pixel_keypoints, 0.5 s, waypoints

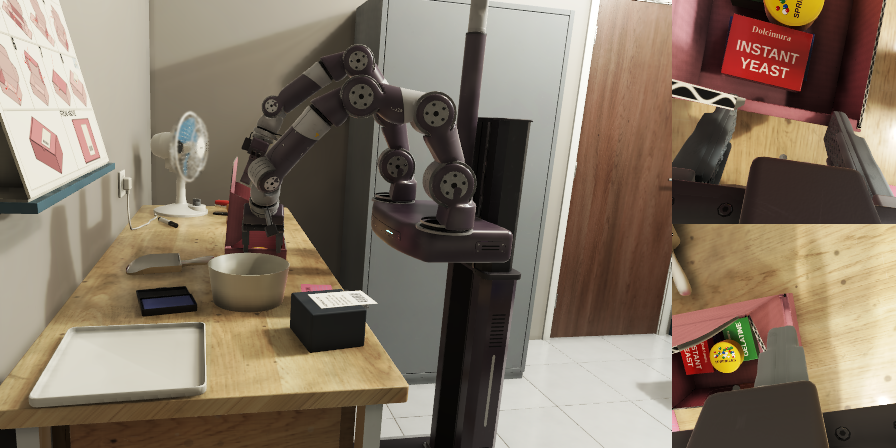R -264 -131 1547, -39 92 6, -12 -12 99, 0. L -187 56 1336, -12 75 65, 99 2 16, 70. Base. Camera 1281, 6 -98 -20

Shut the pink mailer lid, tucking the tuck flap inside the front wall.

R403347444386406449387405455 L428484505444538504408536504 B500500500
